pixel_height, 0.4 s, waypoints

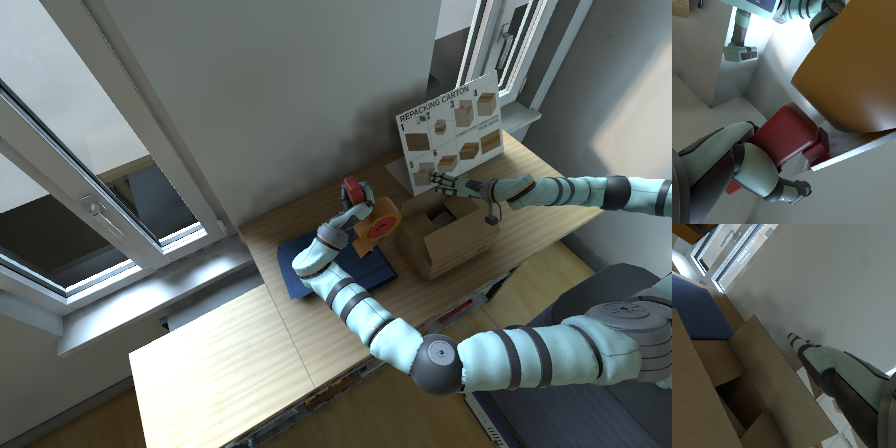R 275 795 599, -22 95 21, -70 -31 65, 24, tips 47 87 62, 23 120 82, 4 129 85. L 9 533 468, 2 -29 96, -87 47 16, 1, tips 16 -13 105, 16 -27 68, 5 -26 66. Base. Camera 983, -6 83 55, 100 7 0

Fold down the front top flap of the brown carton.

R450201177t501500500i500499501m499501500 L356174458503499487499t501498500i500500497m500499494 B500500500
